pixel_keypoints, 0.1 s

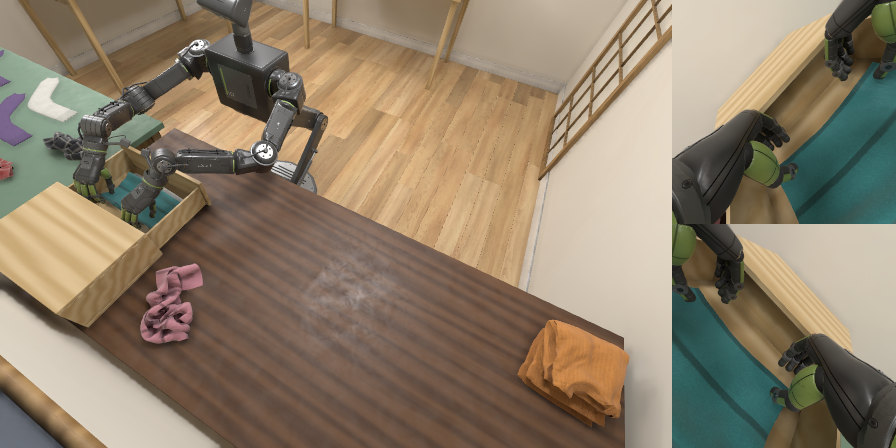R -783 -97 1015, -8 69 71, -18 69 -70, 34, tips 15 22 124, 21 71 125, 4 71 125, -12 72 122, -28 74 109. L -626 -20 970, -18 65 73, 72 -42 55, 34, tips 15 -22 124, 21 -71 125, 4 -71 125, -13 -71 122, -27 -74 109. Base. Camera 886, 5 -56 -83

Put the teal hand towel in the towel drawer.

R253411502274452495265462500t500500500i500500500m500501500r500500500l499500501 L297449501318485501296496493t500500500i500500500m500500500r500500500l500500500 B500500500
